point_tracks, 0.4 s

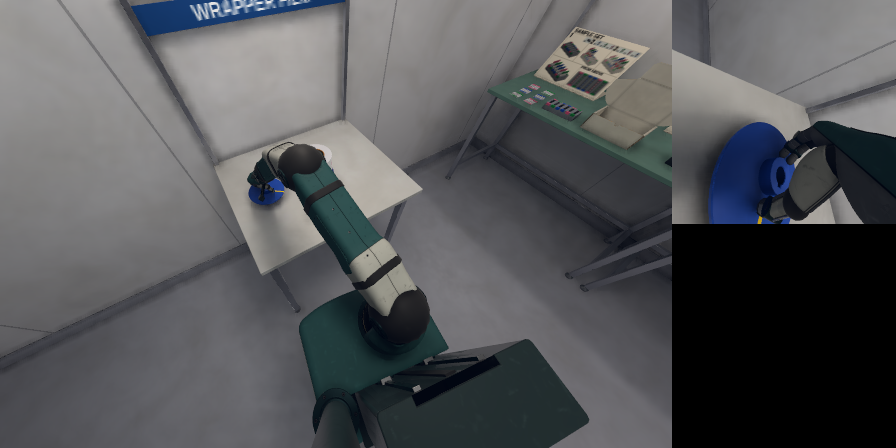R -314 -161 992, 17 23 96, -90 -37 25, 59, tips 15 9 125, 21 84 125, 5 84 125. Base. Camera 782, 0 -55 -83
0: (249.7, 174.8, 0.878)
1: (271.5, 189.7, 0.983)
2: (256.8, 183.8, 1.002)
3: (0.015, 0.009, 0.125)
4: (0.021, 0.084, 0.125)
5: (0.005, 0.084, 0.125)
base: (0.000, 0.000, 0.000)

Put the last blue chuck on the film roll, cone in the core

0: (249.6, 175.4, 0.880)
1: (270.1, 189.7, 0.987)
2: (257.9, 184.8, 1.003)
3: (0.015, 0.016, 0.125)
4: (0.021, 0.075, 0.125)
5: (0.005, 0.075, 0.125)
